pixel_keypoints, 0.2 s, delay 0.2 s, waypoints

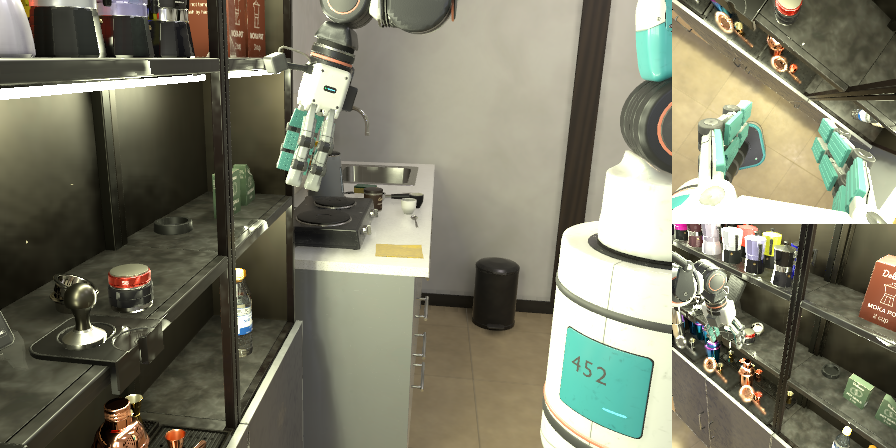R -56 -81 914, -30 92 24, -22 -31 92, 87. Camera 350, 1 -96 -27

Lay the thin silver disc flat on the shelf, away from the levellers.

R431336460404465468403442455
